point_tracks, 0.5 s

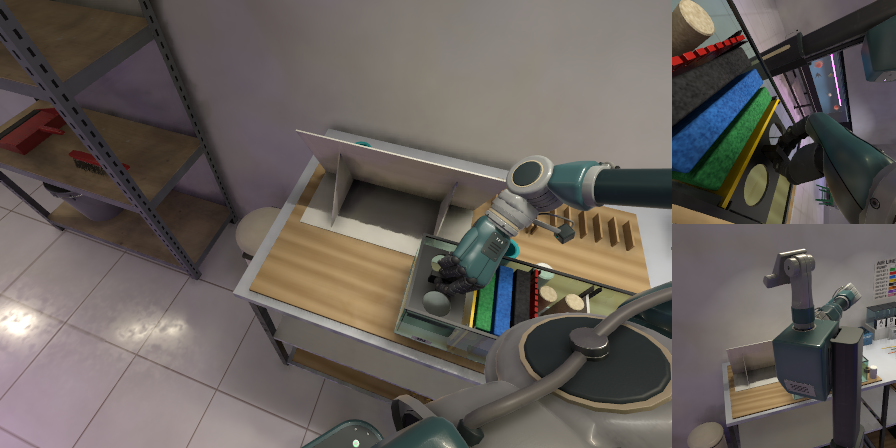R 203 101 618, -46 40 79, -35 74 -58, 7, tips 15 34 124, 24 56 126, 7 57 125, -10 43 56, -22 42 51. Base. Head -28 54. Camera 711, 0 -58 -81
0: (498.8, 256.6, 0.523)
1: (444.8, 271.1, 0.626)
2: (442.6, 283.2, 0.610)
3: (0.015, 0.034, 0.124)
4: (0.024, 0.056, 0.126)
5: (0.007, 0.057, 0.125)
6: (-0.010, 0.043, 0.056)
7: (-0.022, 0.042, 0.051)
base: (0.000, 0.000, 0.000)
head: (-0.490, 0.949)

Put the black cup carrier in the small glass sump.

0: (498.2, 257.8, 0.526)
1: (444.4, 273.4, 0.627)
2: (442.6, 282.3, 0.615)
3: (0.017, 0.050, 0.119)
4: (0.022, 0.048, 0.122)
5: (0.006, 0.049, 0.121)
6: (-0.010, 0.042, 0.056)
7: (-0.021, 0.041, 0.051)
